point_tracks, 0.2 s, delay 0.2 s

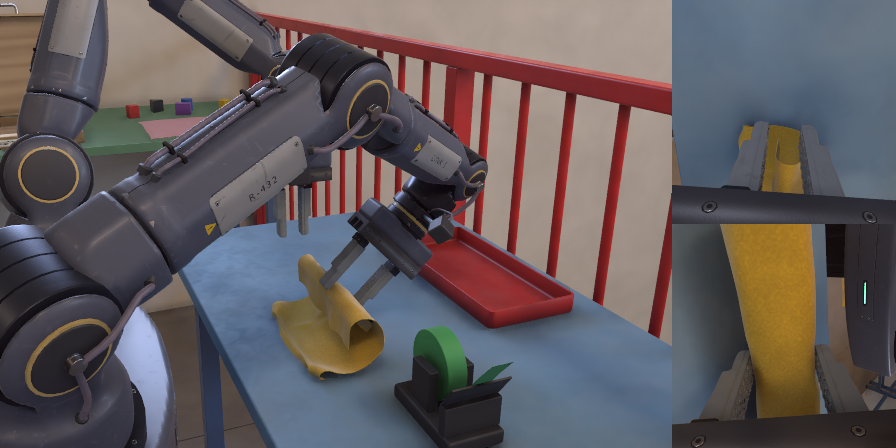R 9 91 951, -67 74 0, -65 -59 -47, 46. L -65 4 1061, 0 94 34, 94 -12 32, 23. Base. Camera 474, 0 -94 -34
0: (401.8, 224.3, 0.951)
1: (357.5, 303.4, 0.967)
2: (325.7, 276.6, 0.936)
10: (289.7, 147.7, 1.021)
11: (305.1, 224.1, 1.068)
12: (277.8, 227.5, 1.054)
base: (0.000, 0.000, 0.000)

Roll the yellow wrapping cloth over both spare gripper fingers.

0: (426.6, 237.5, 0.971)
1: (385.1, 315.2, 0.988)
2: (355.8, 293.0, 0.960)
10: (289.8, 147.7, 1.021)
11: (305.2, 224.1, 1.068)
12: (277.8, 227.5, 1.054)
